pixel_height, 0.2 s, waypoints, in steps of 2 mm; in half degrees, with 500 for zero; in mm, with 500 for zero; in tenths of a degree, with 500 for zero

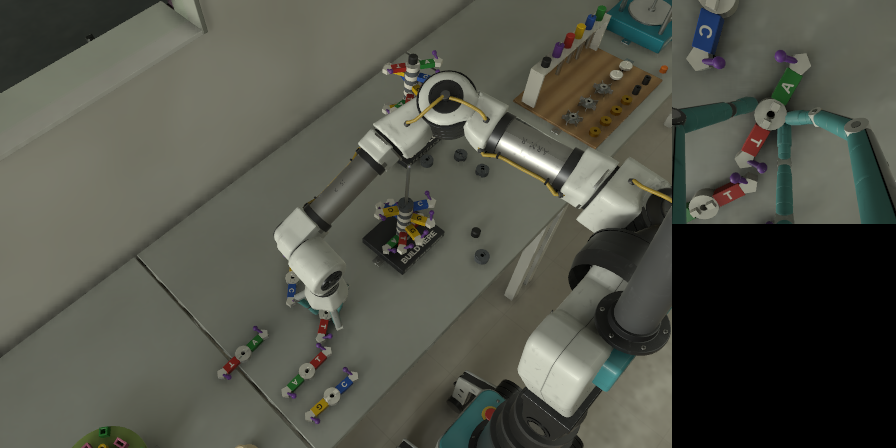R -72 1161 521, 3 99 14, 98 0 -18, 23, tips 0 -38 200, 6 4 200, -6 4 200. Base. Camera 1936, -5 84 55, 100 6 0

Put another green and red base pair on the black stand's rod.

R332312387500500500485t500507499i499498500m501499500 B500500500
